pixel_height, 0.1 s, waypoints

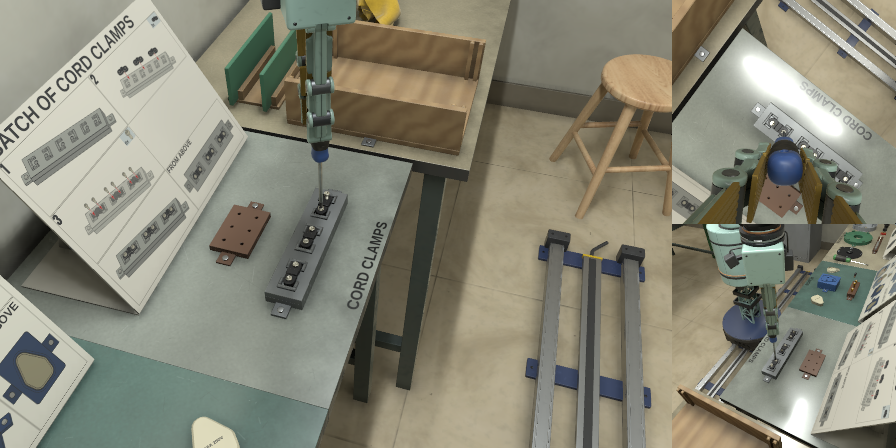R -27 516 714, 0 100 0, 22 0 -98, 32. Camera 726, 0 71 70, 100 0 0

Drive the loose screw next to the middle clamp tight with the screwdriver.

R314117206500542501468
